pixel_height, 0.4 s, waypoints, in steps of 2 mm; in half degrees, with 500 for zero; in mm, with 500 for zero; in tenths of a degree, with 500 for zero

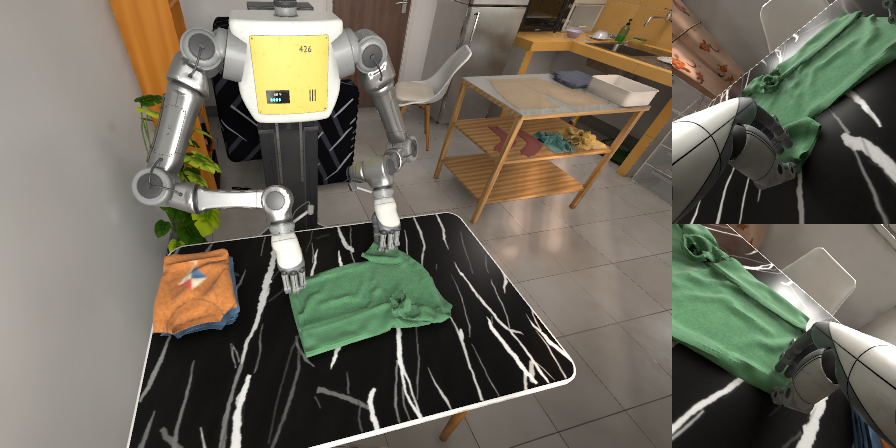R -81 708 539, 0 100 0, 30 0 -96, 22, tips 15 32 134, 25 69 135, 6 70 135, -12 70 131. L 167 707 691, 0 100 0, -29 0 96, 21, tips 16 -32 134, 25 -70 135, 6 -70 135, -11 -70 131. Base. Camera 1461, 3 67 74, 100 -4 0

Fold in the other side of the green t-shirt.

R295281373500500500500t500500500i500501500m500501500 L378244373500500500501t500500500i500500500m500500500r500500500 B500500500
